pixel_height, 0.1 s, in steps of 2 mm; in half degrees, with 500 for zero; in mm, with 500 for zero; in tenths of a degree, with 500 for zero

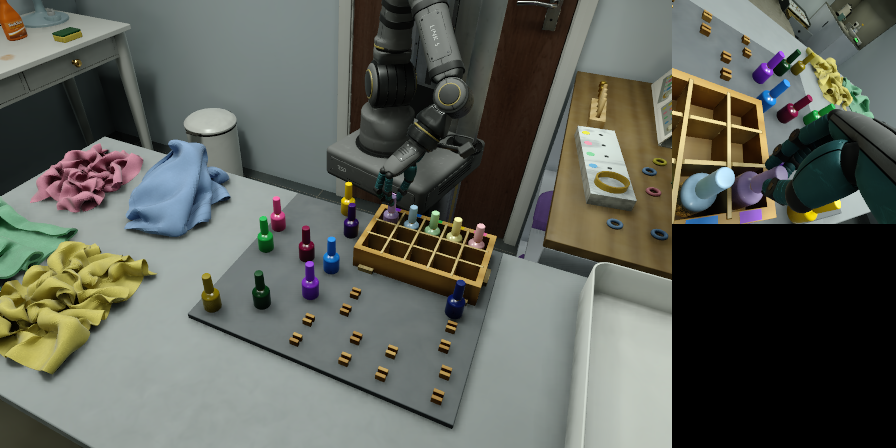R 121 554 754, -4 100 0, -91 -3 -42, 7, tips 12 30 104, 20 48 106, 5 50 105. Base. Camera 1439, 1 64 77, 100 -1 0

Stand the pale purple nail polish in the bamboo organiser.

R392202437500500500493t501513495i498493497m500493497 B500500500
